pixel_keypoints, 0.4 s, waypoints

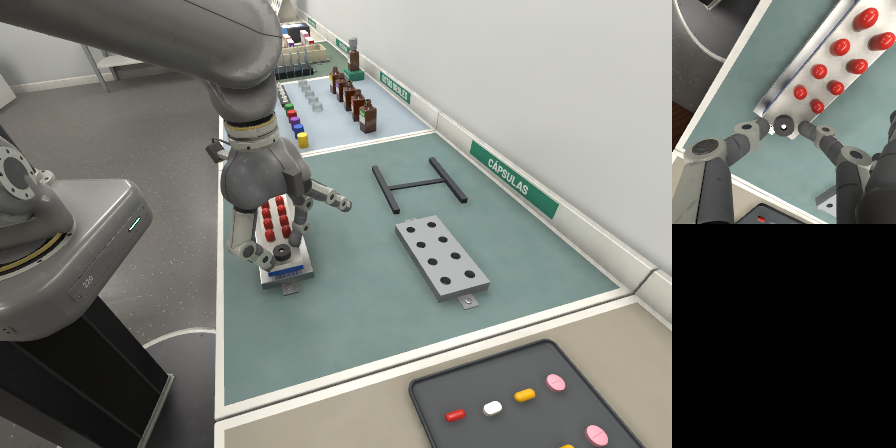R -84 34 501, 6 76 65, 62 -54 57, 36, tips 0 -31 176, 30 124 157, 0 28 178, -30 125 157. Base. Camera 407, -6 -76 -65

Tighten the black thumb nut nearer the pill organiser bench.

R428432500437538517451524484t500507499i500499501m500490498r500499501 B500500500
